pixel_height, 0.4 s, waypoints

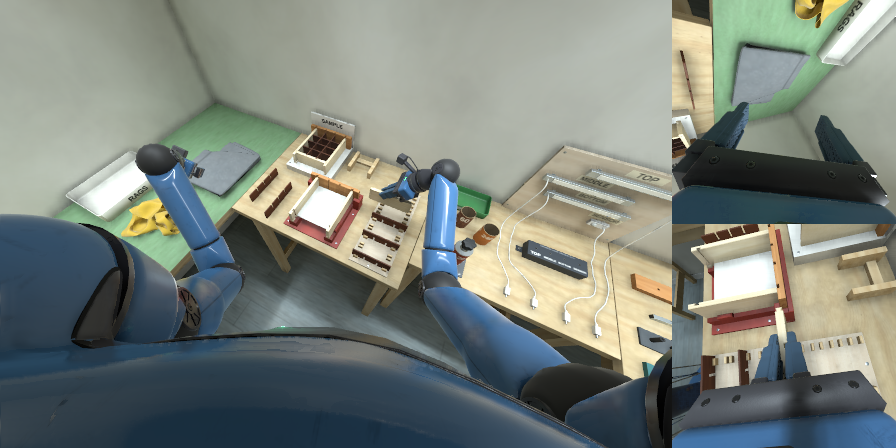R 175 627 510, -56 77 30, 47 -1 88, 11. L -485 509 533, -36 67 65, -83 -55 11, 94. Base. Camera 771, 0 85 52, 100 0 0

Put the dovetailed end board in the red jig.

R340195169499500498489 L182163261 B500500500
